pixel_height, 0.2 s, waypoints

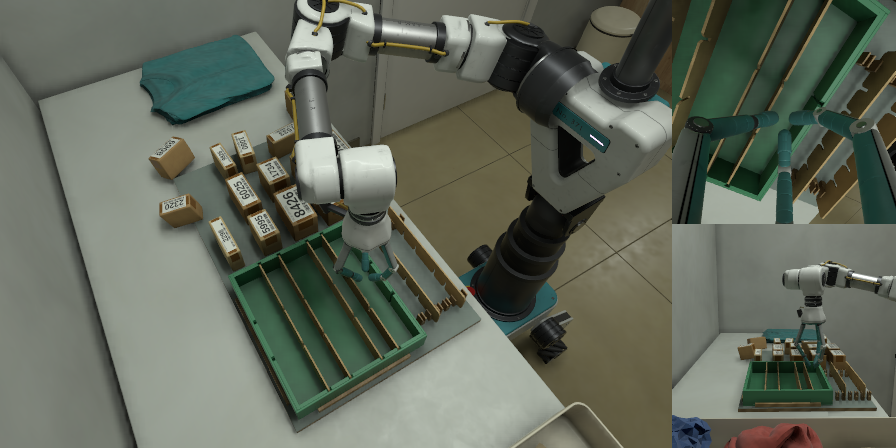R 49 777 428, 3 100 0, 87 -3 49, 13, tips 0 -13 200, 11 7 200, -11 7 199. Base. Camera 875, -1 82 57, 100 1 0

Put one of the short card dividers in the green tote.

R388260100500499502499t500500500i500500500m500500500 B500500500
